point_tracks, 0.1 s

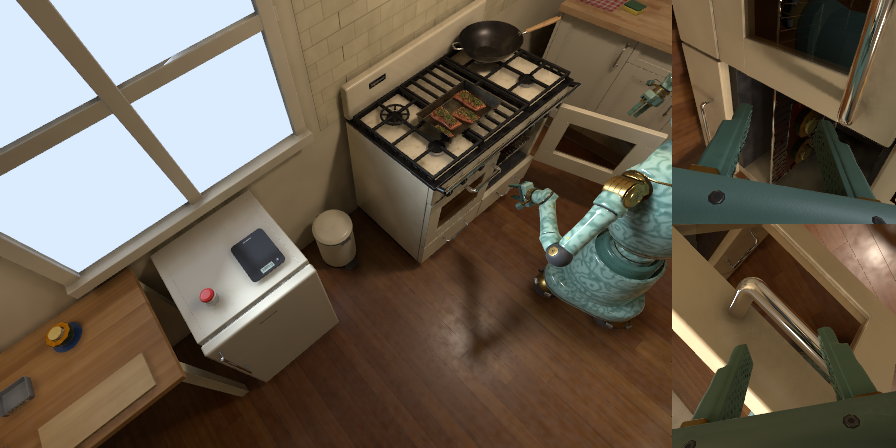R 1538 -570 1836, -40 58 71, 88 3 47, 55. L 878 -164 1761, -24 -24 94, -36 -87 -32, 52. Base. Camera 2218, -13 -51 -85
0: (656.8, 93.2, 1.750)
1: (629.0, 111.4, 1.818)
2: (636.0, 113.9, 1.853)
10: (530.2, 194.1, 1.648)
11: (510.5, 183.5, 1.749)
12: (513.4, 196.5, 1.772)
base: (0.000, 0.000, 0.000)

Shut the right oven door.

0: (656.6, 93.4, 1.750)
1: (628.8, 111.6, 1.818)
2: (636.0, 114.1, 1.853)
10: (530.2, 194.1, 1.648)
11: (510.4, 183.4, 1.749)
12: (513.3, 196.5, 1.772)
